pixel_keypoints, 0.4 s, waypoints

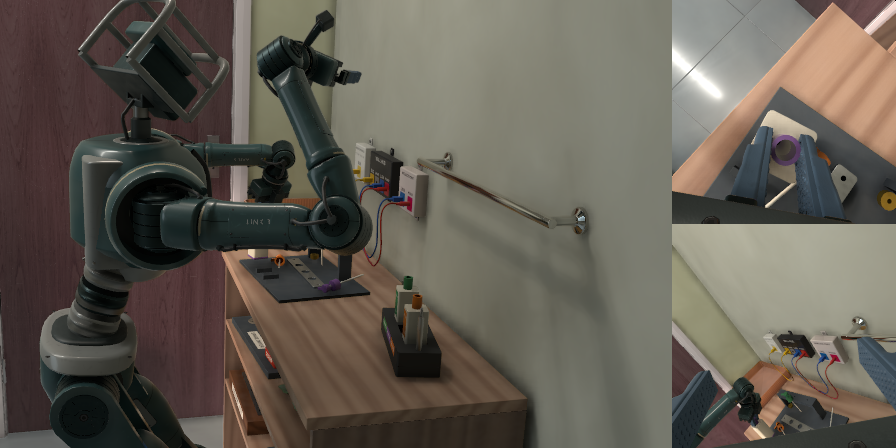R -15 -300 1533, 37 -14 92, 86 43 -28, 110. L -213 -20 2259, -35 78 51, 71 -14 69, 19. Base. Camera 689, 5 -97 -24

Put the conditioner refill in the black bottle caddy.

R465257500 L444432465443485468432485475 B500500500
